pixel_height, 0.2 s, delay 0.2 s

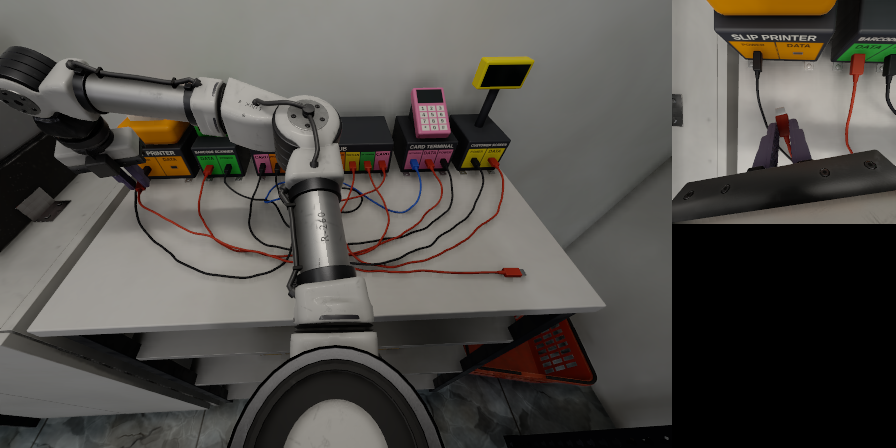R -418 343 420, -10 96 28, 95 0 31, 16. Base. Head 0 49. Camera 428, 0 75 66, 100 0 0

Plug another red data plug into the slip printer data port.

R160173059500528500485 B500500500 E500499
